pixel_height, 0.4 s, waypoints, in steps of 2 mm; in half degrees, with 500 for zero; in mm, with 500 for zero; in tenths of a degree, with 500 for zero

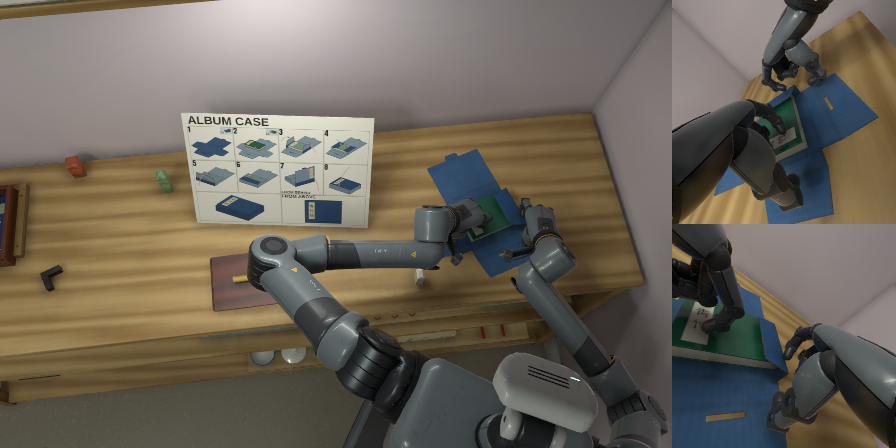R 462 1405 567, 3 98 19, 12 -20 97, 29, tips 17 15 108, 27 77 109, 6 44 75, -13 40 67. L 315 1401 557, 8 100 6, -83 10 -56, 38, tips 17 -9 114, 27 -83 116, 6 -44 75, -13 -40 66. Base. Camera 2209, 0 93 38, 100 0 0

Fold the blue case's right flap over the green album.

R520229396508492500501t500500500i500500500m500500500r500500500 L462231399499500503501t500500500i500499502m500501500r500500500
